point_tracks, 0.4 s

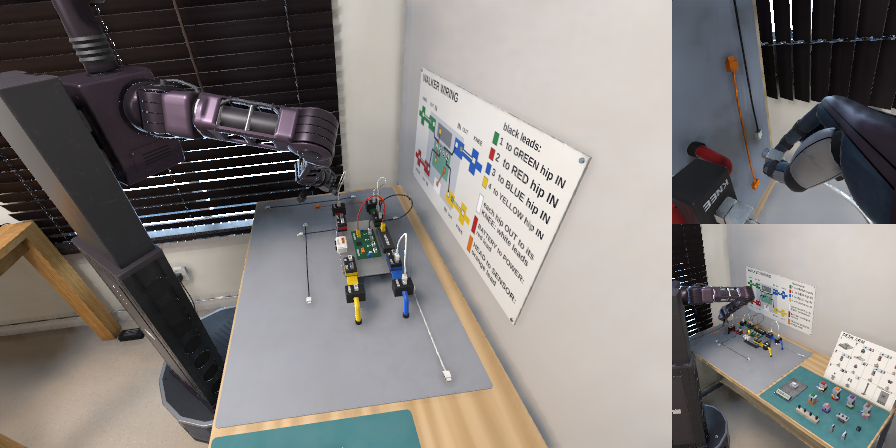R 1 -111 1050, 70 45 56, -30 -53 80, 2, tips 15 28 104, 14 48 105, 6 38 52, -9 36 47, -19 35 43. Base. Camera 646, -8 -80 -60
0: (309.4, 171.8, 0.983)
1: (336.3, 192.2, 1.041)
2: (334.4, 189.3, 1.059)
3: (0.015, 0.028, 0.104)
4: (0.014, 0.048, 0.105)
5: (0.006, 0.038, 0.052)
6: (-0.009, 0.036, 0.047)
7: (-0.019, 0.035, 0.043)
base: (0.000, 0.000, 0.000)

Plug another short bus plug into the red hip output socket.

0: (295.8, 182.2, 0.919)
1: (327.7, 198.8, 0.978)
2: (325.8, 195.8, 0.994)
3: (0.015, 0.047, 0.096)
4: (0.017, 0.029, 0.096)
6: (-0.009, 0.036, 0.046)
7: (-0.018, 0.035, 0.043)
